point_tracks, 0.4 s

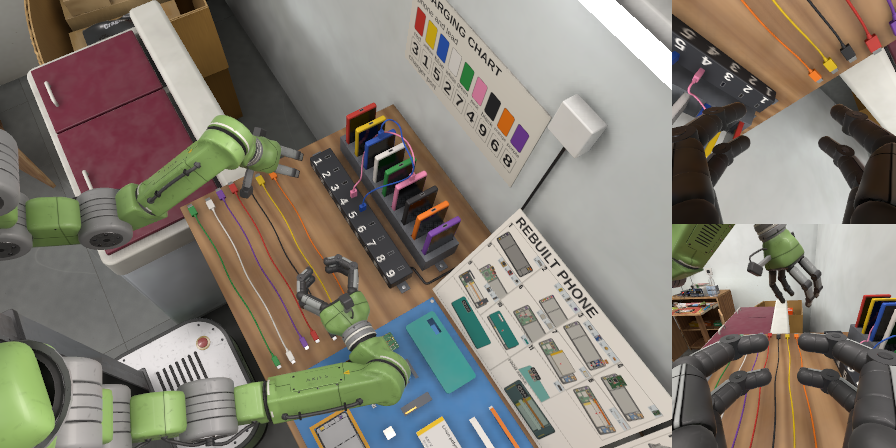R -38 84 1057, -49 -74 46, 87 -45 19, 24, tips 18 -20 131, 18 20 131, -18 20 131, -18 -20 131. L -131 -139 1169, 23 0 97, -94 -24 23, 80, tips 18 52 147, 18 -44 145, -18 -43 144, -18 45 146. Base. Camera 1172, -2 -42 -91
0: (346.2, 315.4, 1.001)
1: (306.1, 270.8, 1.053)
2: (325.7, 260.3, 1.061)
3: (0.018, -0.020, 0.131)
4: (0.018, 0.020, 0.131)
5: (-0.018, 0.020, 0.131)
6: (-0.018, -0.020, 0.131)
10: (253.9, 152.0, 1.053)
11: (254.0, 154.4, 1.181)
12: (296.2, 164.3, 1.158)
13: (0.018, 0.052, 0.147)
14: (0.018, -0.044, 0.145)
15: (-0.018, -0.043, 0.144)
16: (-0.018, 0.045, 0.146)
base: (0.000, 0.000, 0.000)

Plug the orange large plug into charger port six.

0: (346.0, 314.8, 1.002)
1: (304.7, 271.2, 1.052)
2: (323.9, 260.3, 1.061)
4: (0.018, 0.021, 0.130)
10: (257.8, 150.2, 1.125)
11: (251.0, 166.2, 1.244)
12: (280.5, 160.0, 1.245)
13: (0.018, 0.038, 0.139)
14: (0.018, -0.025, 0.130)
15: (-0.018, -0.024, 0.131)
16: (-0.018, 0.026, 0.130)
